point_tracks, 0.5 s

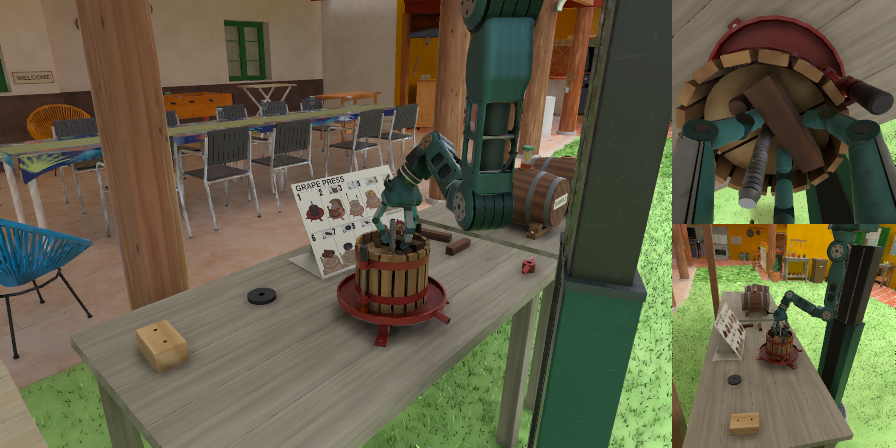R 158 38 1144, -2 94 33, 96 10 -25, 48, tips 0 -32 152, 27 16 153, -28 16 152. Base. Camera 619, -1 -94 -34
0: (401.0, 192.0, 1.104)
1: (384.6, 236.6, 1.152)
2: (411.4, 239.6, 1.136)
3: (0.000, -0.032, 0.152)
4: (0.027, 0.016, 0.153)
5: (-0.028, 0.016, 0.152)
base: (0.000, 0.000, 0.000)

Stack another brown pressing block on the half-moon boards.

0: (401.3, 189.5, 1.102)
1: (384.7, 234.2, 1.150)
2: (411.8, 237.3, 1.133)
3: (0.000, -0.031, 0.152)
4: (0.028, 0.016, 0.152)
5: (-0.028, 0.016, 0.153)
